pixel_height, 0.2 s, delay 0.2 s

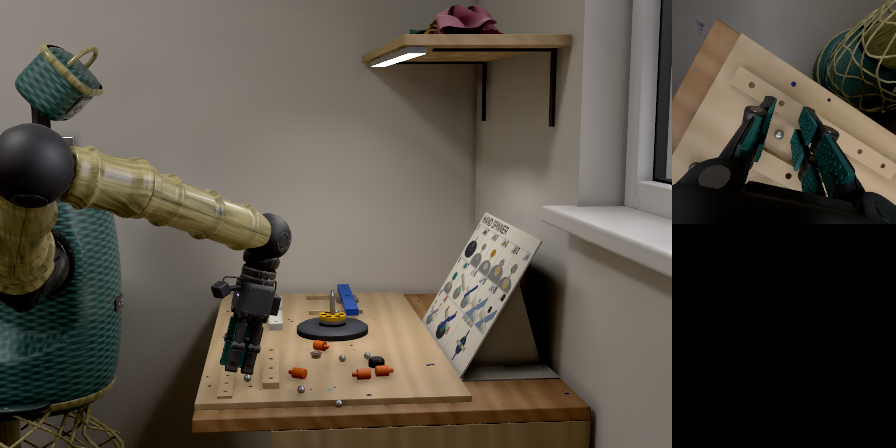R -181 464 1519, -24 97 -9, -34 0 94, 30. Camera 519, 0 14 99, 100 1 0

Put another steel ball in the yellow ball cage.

R237368039500500500500
